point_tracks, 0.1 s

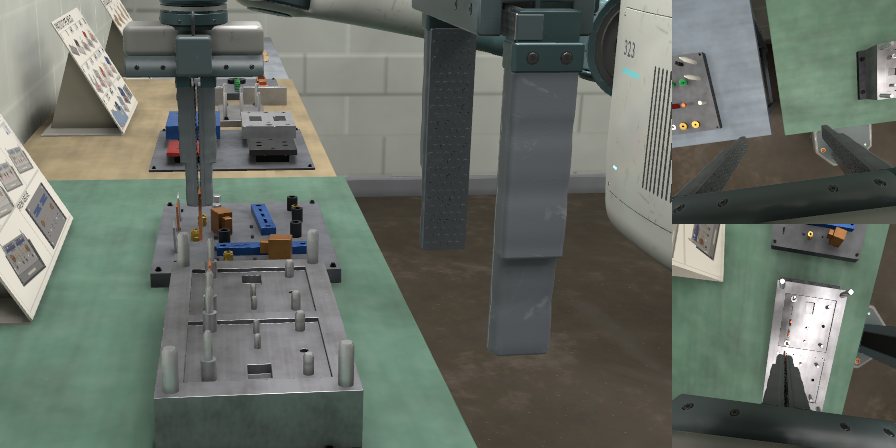R -136 -32 970, -1 95 30, 99 -2 11, 2. L 68 22 471, -1 96 29, -12 -29 95, 128. Base. Camera 435, 1 -96 -29
0: (194.7, 70.6, 0.933)
1: (187.5, 191.3, 0.968)
2: (209.8, 190.8, 0.971)
10: (489.3, 15.3, 0.436)
11: (440.4, 223.1, 0.541)
12: (521.3, 328.1, 0.401)
base: (0.000, 0.000, 0.000)

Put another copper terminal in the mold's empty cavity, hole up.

0: (201.6, 107.1, 0.892)
1: (194.5, 231.9, 0.927)
2: (215.6, 231.5, 0.929)
10: (489.2, 15.2, 0.436)
11: (440.4, 223.1, 0.541)
12: (521.3, 327.9, 0.401)
